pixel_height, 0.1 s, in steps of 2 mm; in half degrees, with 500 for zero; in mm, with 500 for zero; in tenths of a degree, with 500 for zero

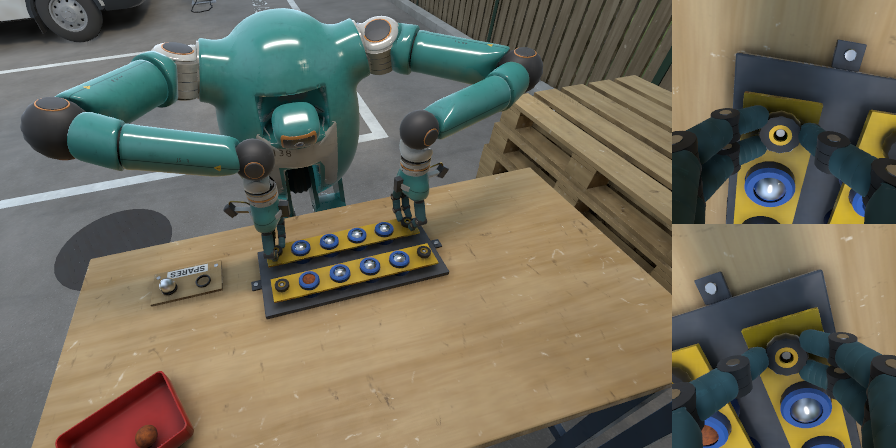R -164 588 530, -1 100 0, 0 0 100, 20, tips 0 -19 144, 12 18 146, -12 18 145. L 137 588 606, 0 100 0, 35 0 -94, 20, tips 0 18 144, 12 -18 146, -12 -19 146. Base. Camera 1493, -4 70 71, 100 5 0

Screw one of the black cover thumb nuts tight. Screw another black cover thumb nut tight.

R274248452500560500485t500517493i500485495m500487495 L407219452500560500485t500483493i500515495m500514496 B500500500
